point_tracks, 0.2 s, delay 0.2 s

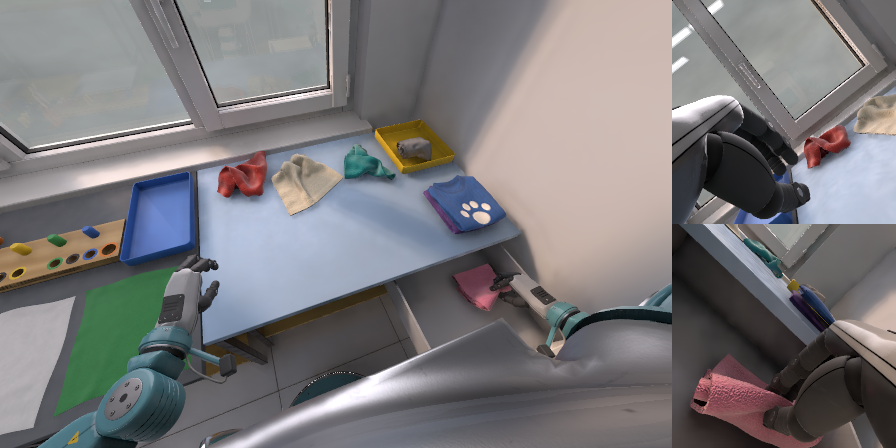R 443 179 672, -14 22 97, -31 -94 16, 5, tips 11 31 124, 22 49 125, 4 53 126. L -249 106 489, -4 -7 100, 17 98 8, 20, tips 15 -29 124, 21 -64 125, 4 -64 125. Base. Head -20 54. Camera 1307, 0 -58 -81
0: (536.5, 289.9, 0.556)
1: (497.5, 292.4, 0.670)
2: (493.6, 283.4, 0.674)
3: (0.011, 0.031, 0.124)
4: (0.022, 0.049, 0.125)
5: (0.004, 0.053, 0.126)
10: (174.3, 298.4, 0.370)
11: (213.4, 285.2, 0.491)
12: (209.1, 265.9, 0.488)
13: (0.015, -0.029, 0.124)
14: (0.021, -0.064, 0.125)
15: (0.004, -0.064, 0.125)
base: (0.000, 0.000, 0.000)
head: (-0.351, 0.951)

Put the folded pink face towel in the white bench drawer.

0: (533.1, 299.1, 0.571)
1: (497.0, 302.4, 0.683)
2: (493.5, 295.3, 0.688)
3: (0.016, 0.047, 0.120)
4: (0.020, 0.040, 0.121)
5: (0.004, 0.047, 0.123)
10: (174.4, 298.4, 0.369)
11: (213.5, 285.3, 0.491)
12: (209.2, 265.8, 0.487)
13: (0.015, -0.029, 0.125)
15: (0.004, -0.065, 0.125)
